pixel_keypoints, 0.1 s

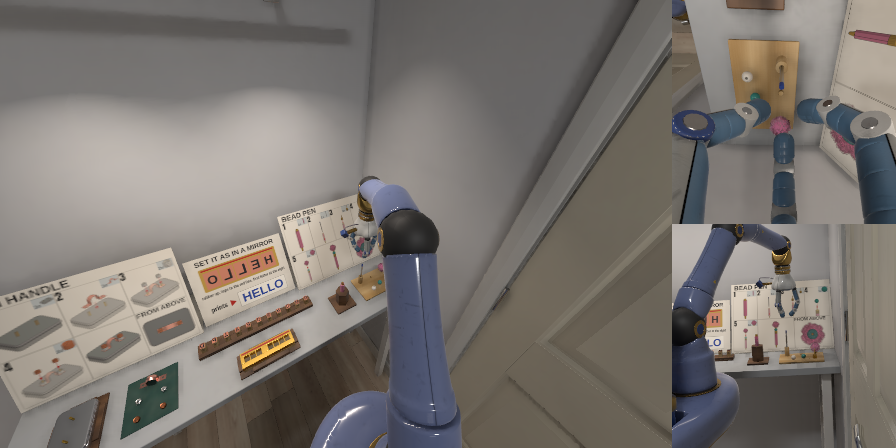R 101 97 816, -1 81 59, -4 -59 81, 25, tips 0 -20 147, 18 10 146, -18 10 147. Base. Camera 729, 0 -82 -58

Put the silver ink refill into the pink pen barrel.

R528510524526552528526543516t500500500i500500500m500500500
